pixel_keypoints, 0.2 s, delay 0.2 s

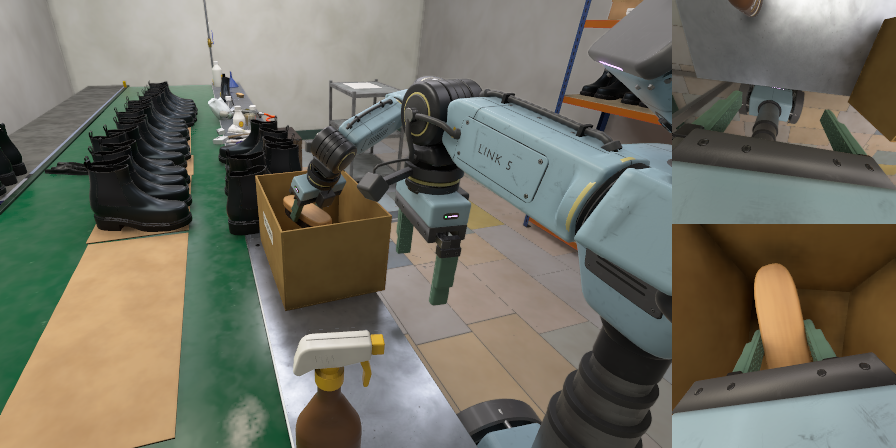R -70 -28 904, -31 56 77, 80 -28 53, 54. L 114 59 521, -2 88 47, -21 -46 86, 110. Camera 1340, 2 -88 -47

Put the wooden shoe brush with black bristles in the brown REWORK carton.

R484475540460524539482513532 L594442500
